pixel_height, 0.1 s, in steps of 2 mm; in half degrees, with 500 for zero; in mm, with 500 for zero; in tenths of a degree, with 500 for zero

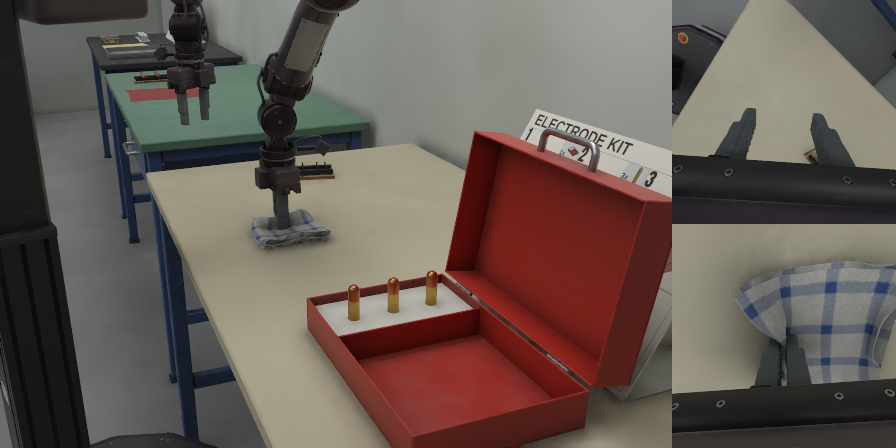R -114 498 1330, 0 100 0, 39 0 -92, 5. L -339 364 1686, 0 100 0, 57 0 82, 55. Base. Camera 1333, 0 35 94, 100 1 0

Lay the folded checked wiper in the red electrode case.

R280223416499500500501 L194116485 B500500500
